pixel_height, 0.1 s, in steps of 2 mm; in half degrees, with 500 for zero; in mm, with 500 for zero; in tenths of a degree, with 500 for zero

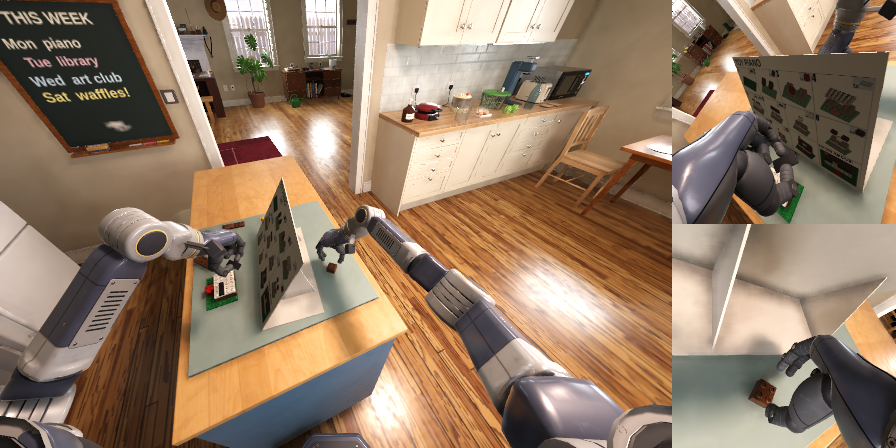R -15 618 519, 0 100 0, -94 0 33, 45, tips 15 17 124, 24 76 126, 6 77 125, -10 40 66, -21 39 59. L -252 444 349, 3 100 -1, -26 -1 -97, 4, tips 18 -32 106, 19 -59 108, 6 -44 66, -10 -42 58, -21 -41 53. Base. Camera 1555, 0 66 75, 100 0 0

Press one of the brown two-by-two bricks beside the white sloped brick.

R331257468500500500501t500500500i500500500m500500500r499500500l500500500 L239277529500506502496t500498499i501504498m500500499r500500500l500499499
